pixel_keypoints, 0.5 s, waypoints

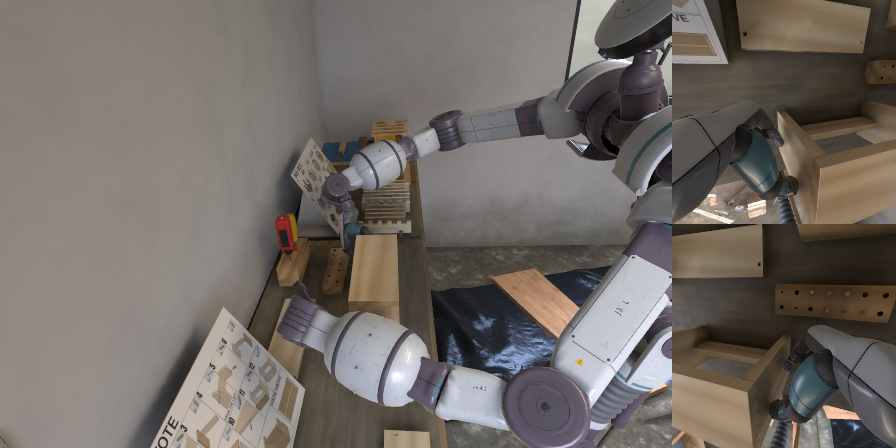R 120 94 1339, 74 49 -47, -23 83 51, 38, tips 21 18 153, 21 98 155, 9 54 93. L 86 263 1051, 86 -7 51, 24 -83 -51, 39, tips 21 -17 153, 22 -98 155, 9 -55 93. Base. Camera 1704, -9 -87 -49

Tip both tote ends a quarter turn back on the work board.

R509519490539538491535558488t500500500i500500500m500500500 L493668514538643515532664511t500500500i500499500m500500500 B500500500
